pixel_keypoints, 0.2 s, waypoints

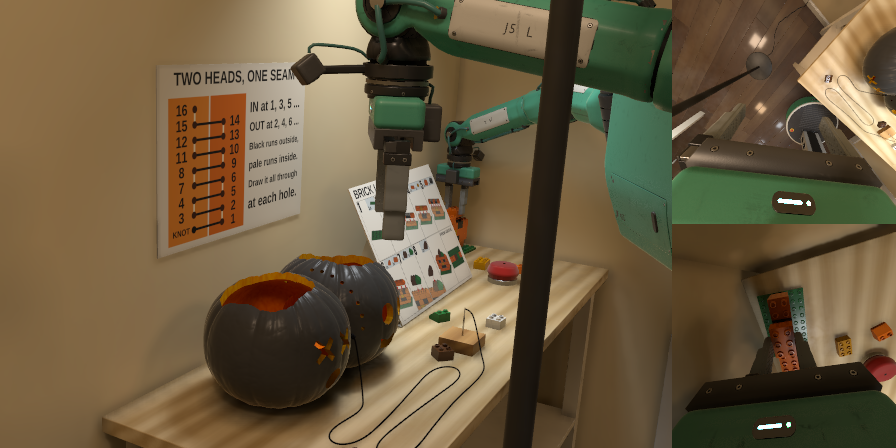R 329 -42 2214, -5 97 23, 82 17 -54, 30. L 54 -11 824, -5 97 24, -1 -24 97, 110. Base. Camera 1345, 5 -97 -24

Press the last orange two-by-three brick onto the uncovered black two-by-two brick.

R621416500614479497620481504 L559308500 B500500500
